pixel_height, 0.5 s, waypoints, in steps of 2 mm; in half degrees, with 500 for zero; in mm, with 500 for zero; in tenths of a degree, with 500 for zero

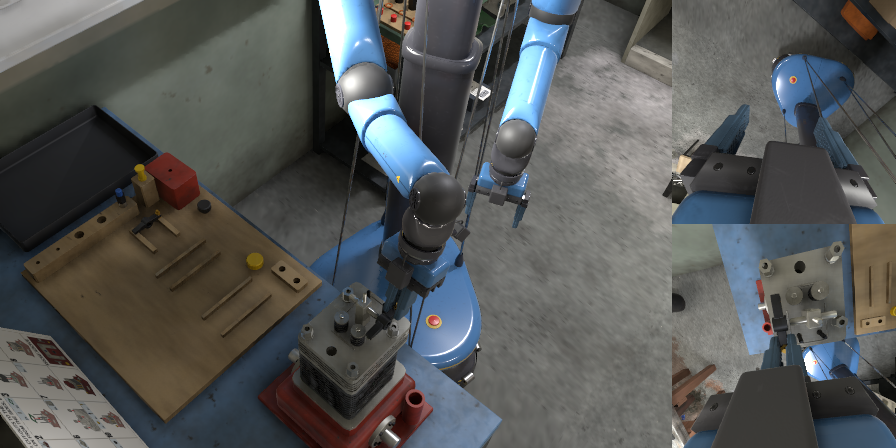R 117 943 591, -18 96 -19, -73 0 69, 11. L 364 1148 961, 0 100 0, -93 0 36, 94. Base. Camera 2040, 2 78 63, 100 -2 0

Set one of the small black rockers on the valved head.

R396306548500500500489 L492212446 B500500500
